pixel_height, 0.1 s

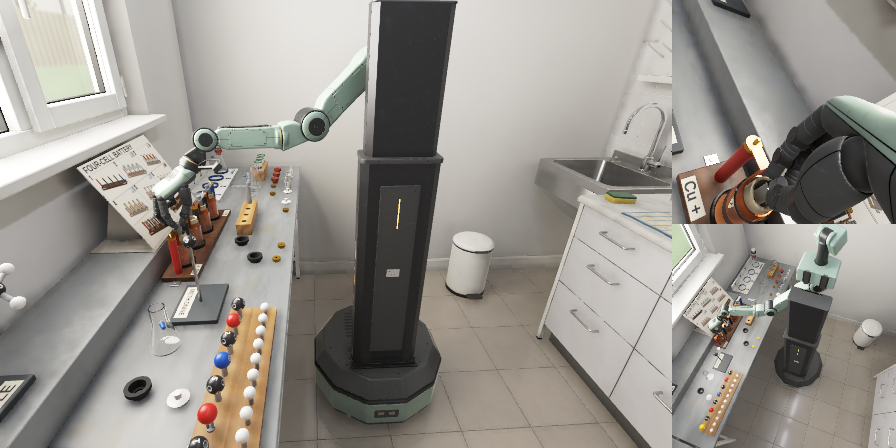R -477 465 966, -3 100 0, -75 -2 -67, 5, tips 20 42 148, 31 67 149, 8 67 150, -13 52 67. Base. Camera 627, 0 44 90, 100 -1 0

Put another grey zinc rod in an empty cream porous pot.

R176222161500501500501t500499500i499501500m499500500r500500500 B500500500
